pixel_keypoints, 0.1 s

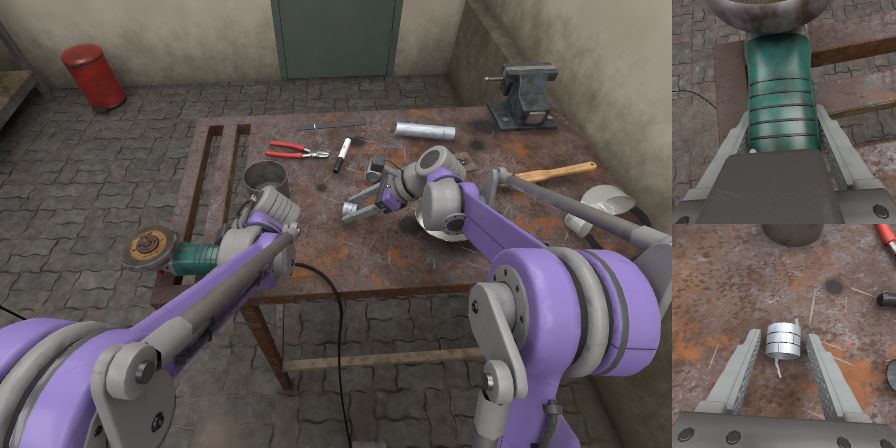R 36 -35 822, -66 27 70, 28 -77 57, 49. L -259 84 745, -64 43 63, 4 -80 59, 60. Camera 665, 0 -59 -80

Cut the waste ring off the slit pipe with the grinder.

R552453506511485520514471492 L411526508381535491372578499
